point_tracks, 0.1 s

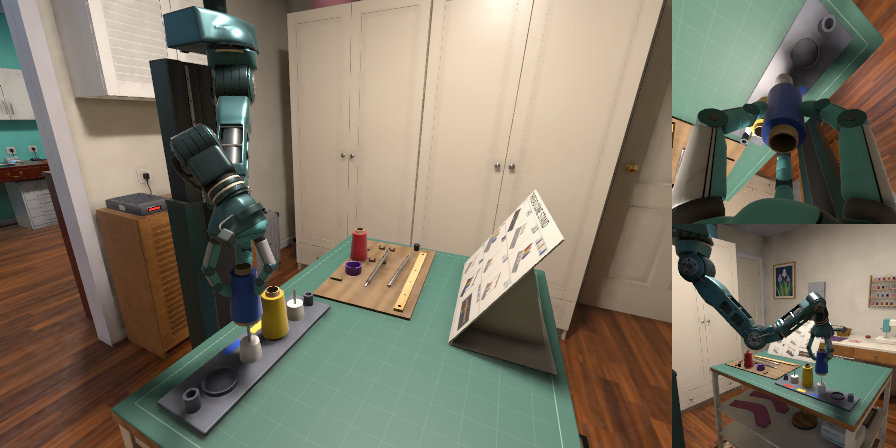R -164 106 562, -1 95 32, -92 -14 37, 43, tips 0 -30 152, 26 15 152, -25 15 152. Base. Camera 452, 0 -95 -32
0: (237.4, 218.3, 0.523)
1: (257.9, 285.7, 0.550)
2: (229.6, 278.5, 0.573)
3: (0.000, -0.030, 0.152)
4: (0.026, 0.015, 0.152)
5: (-0.025, 0.015, 0.152)
base: (0.000, 0.000, 0.000)

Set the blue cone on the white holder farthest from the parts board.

0: (237.9, 224.8, 0.526)
1: (254.7, 290.7, 0.555)
2: (233.2, 285.1, 0.573)
3: (0.000, -0.018, 0.148)
4: (0.010, 0.006, 0.145)
5: (-0.010, 0.005, 0.145)
